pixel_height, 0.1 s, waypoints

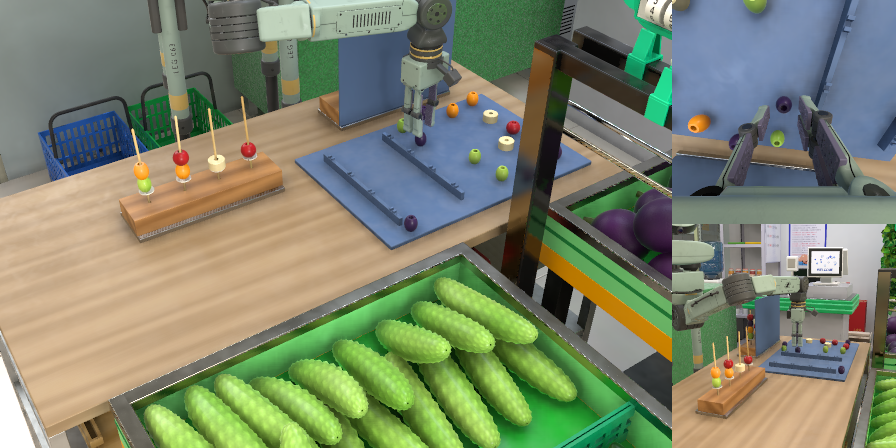R 167 869 1468, 0 100 0, -74 0 -67, 37. Base. Camera 934, -1 61 79, 100 1 0

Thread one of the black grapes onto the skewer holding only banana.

R420128047500499500500 B500500500
